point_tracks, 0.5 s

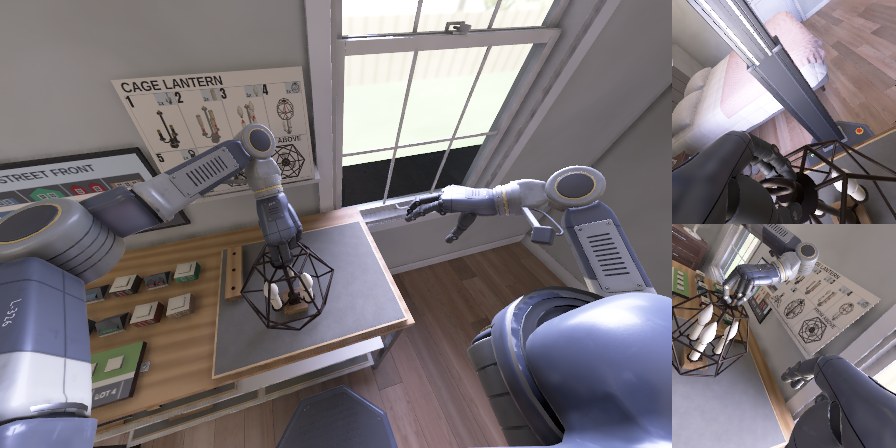R 221 7 525, -32 53 78, -86 -51 0, 93, tips 15 -7 124, 24 101 126, 7 101 126, -10 40 66, -22 39 60. L -128 67 515, 0 68 74, -41 -67 61, 19, tips 15 -30 124, 24 -64 125, 6 -63 125, -10 -43 56, -22 -41 51. Base. Camera 706, 0 -68 -74
0: (469.9, 193.3, 0.431)
1: (450.3, 238.3, 0.525)
2: (408.7, 213.7, 0.525)
3: (0.015, -0.007, 0.124)
4: (0.024, 0.101, 0.126)
5: (0.007, 0.101, 0.126)
6: (-0.010, 0.040, 0.066)
7: (-0.022, 0.039, 0.060)
10: (267.8, 215.7, 0.426)
11: (277.0, 246.0, 0.527)
12: (281.4, 258.8, 0.503)
13: (0.015, -0.030, 0.124)
14: (0.024, -0.064, 0.125)
15: (0.006, -0.063, 0.125)
16: (-0.010, -0.043, 0.056)
17: (-0.022, -0.041, 0.051)
base: (0.000, 0.000, 0.000)

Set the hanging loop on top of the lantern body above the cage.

0: (469.8, 193.3, 0.430)
1: (450.2, 238.4, 0.524)
2: (408.5, 213.7, 0.524)
7: (-0.021, 0.039, 0.060)
10: (266.8, 215.8, 0.425)
11: (277.5, 244.7, 0.529)
12: (279.2, 260.7, 0.498)
13: (0.016, -0.025, 0.124)
14: (0.024, -0.068, 0.125)
15: (0.006, -0.068, 0.125)
17: (-0.021, -0.041, 0.051)
